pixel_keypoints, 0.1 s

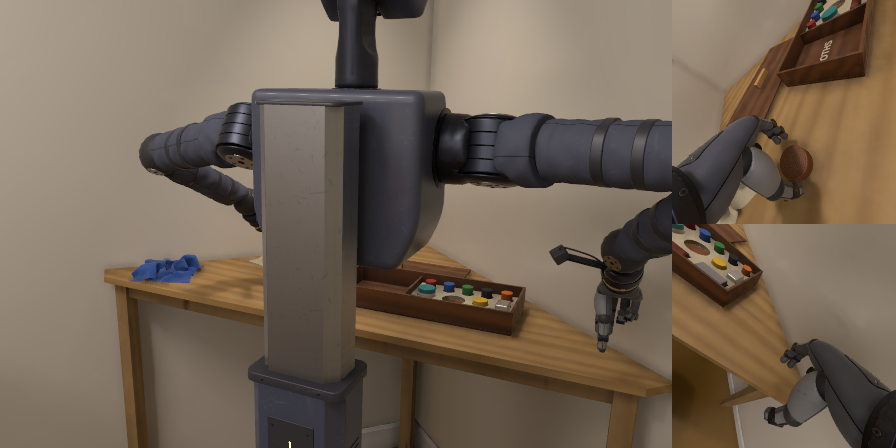R 501 209 1101, -1 97 24, 44 -21 88, 71, tips 15 4 124, 24 90 125, 6 90 125, -10 41 66, -21 39 60. L -139 124 1645, -1 97 24, -94 7 -33, 69, tips 15 -5 125, 24 -89 126, 7 -89 126, -10 -40 66, -21 -39 59. Base. Camera 550, 1 -97 -24

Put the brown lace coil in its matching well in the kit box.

R772574500763677502765653498t500500500i500500500r500500500l500500500 L449507501433571500466565502m500500500r500500499l500500500 B500500500
